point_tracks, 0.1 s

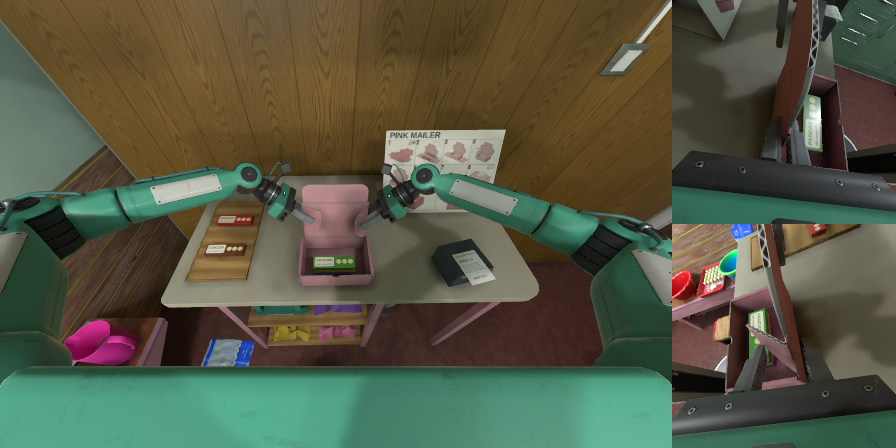R 82 -11 679, -76 51 40, -2 -63 78, 44. L -77 -17 678, 77 49 41, 0 64 -76, 7. Base. Head 0 50. Camera 1507, 0 -64 -77
0: (396.7, 197.3, 0.631)
1: (363.4, 226.1, 0.654)
2: (361.0, 213.1, 0.704)
10: (274.6, 195.9, 0.628)
11: (309.1, 220.0, 0.667)
12: (309.9, 214.5, 0.688)
base: (0.000, 0.000, 0.000)
head: (0.001, 0.871)

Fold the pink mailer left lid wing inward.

0: (403.4, 198.4, 0.631)
1: (369.8, 227.0, 0.654)
2: (367.1, 214.0, 0.704)
10: (274.6, 195.9, 0.628)
11: (309.2, 219.3, 0.670)
12: (309.8, 215.2, 0.685)
